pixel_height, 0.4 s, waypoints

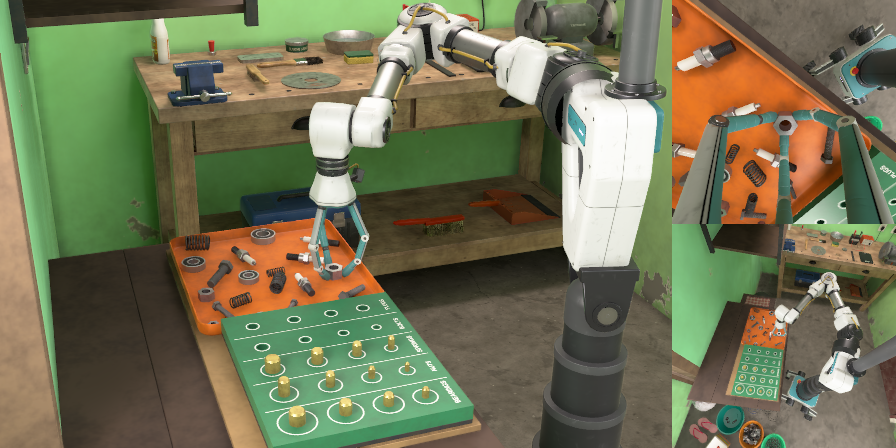R -9 797 1538, 0 100 0, 40 0 -92, 26, tips 0 -18 198, 18 11 199, -17 11 199. Base. Camera 825, 0 41 91, 100 1 0

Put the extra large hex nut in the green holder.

R328266058499500500485t500512497i483490494m517490493 B500499500
